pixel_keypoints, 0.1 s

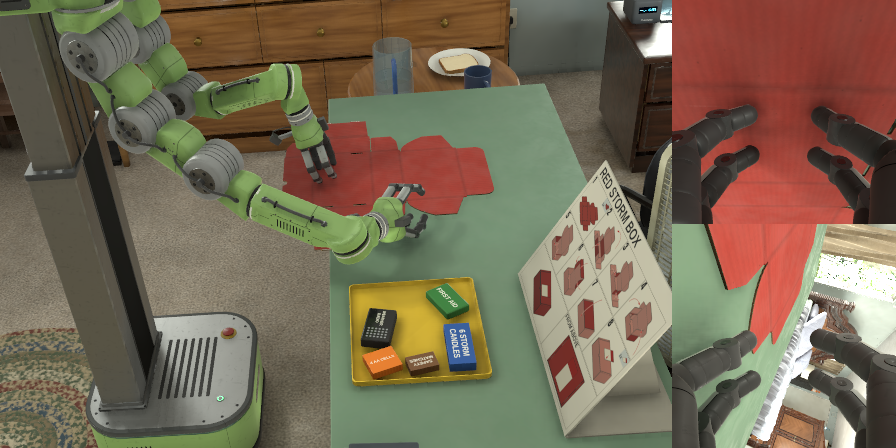R 170 -40 1913, 57 -28 77, -13 -96 -25, 40, tips 18 -28 147, 18 28 147, -18 28 147, -18 -28 147. L -25 -131 2120, 36 75 56, -1 -60 80, 40, tips 19 28 147, 18 -28 147, -18 -28 147, -18 28 147. Base. Camera 1172, -8 -80 -59

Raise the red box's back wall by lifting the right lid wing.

R549495501579492501576448499t500500500i500501501m500500500r500500500 L471365504490414505489437502t501500501i500500500m500500500r500500500 B500500500
